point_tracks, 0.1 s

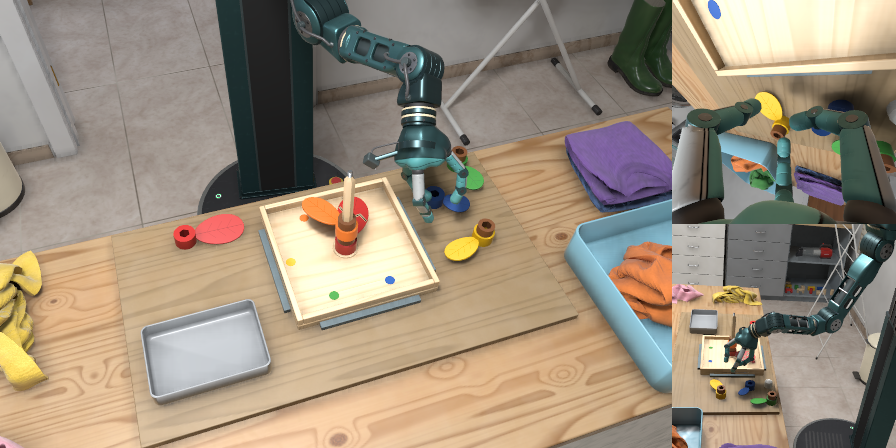R 179 -39 1143, 27 80 53, 37 -59 71, 45, tips 0 -39 152, 14 8 138, -33 19 153. Camera 966, 3 -62 -78
0: (420.3, 144.3, 1.079)
1: (428.2, 211.9, 1.119)
2: (437.5, 191.5, 1.166)
3: (0.000, -0.039, 0.152)
4: (0.014, 0.008, 0.138)
5: (-0.033, 0.019, 0.153)

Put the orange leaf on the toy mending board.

0: (408.3, 138.4, 1.081)
1: (410.8, 207.4, 1.118)
2: (426.0, 189.2, 1.163)
4: (0.014, 0.008, 0.137)
